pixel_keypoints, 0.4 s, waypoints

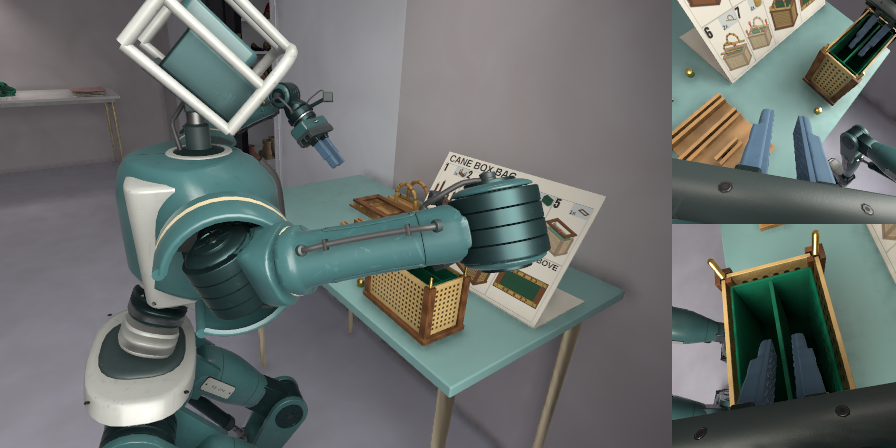R 156 82 891, -36 44 83, 86 -18 47, 17. L 0 -157 1063, 61 79 0, -45 34 -83, 20. Base. Camera 1321, 2 -92 -40

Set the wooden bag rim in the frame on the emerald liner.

R607501484 L471354509498413509506405528 B500500500
